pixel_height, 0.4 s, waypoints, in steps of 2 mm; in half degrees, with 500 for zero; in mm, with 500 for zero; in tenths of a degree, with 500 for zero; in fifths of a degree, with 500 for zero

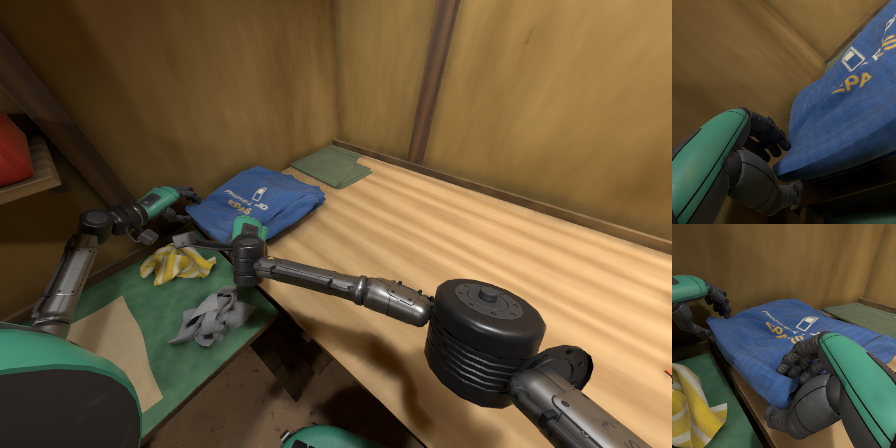R -273 401 388, -57 77 29, 8 -30 95, 41, tips 15 20 124, 21 73 125, 4 78 125, -13 76 121, -28 76 110. L -451 401 528, 7 81 58, -38 56 -73, 39, tips 15 -20 124, 21 -74 125, 4 -73 125, -12 -73 122, -28 -76 109. Base. Head 17 34. Camera 1283, -3 67 74, 100 4 0

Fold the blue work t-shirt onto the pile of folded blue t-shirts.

R233240441500500500497t500500500i500500500m500494500r500498500l500500500 L191208441500500500499t500501500i500499500m500499500r500500500l500500500 B500500500
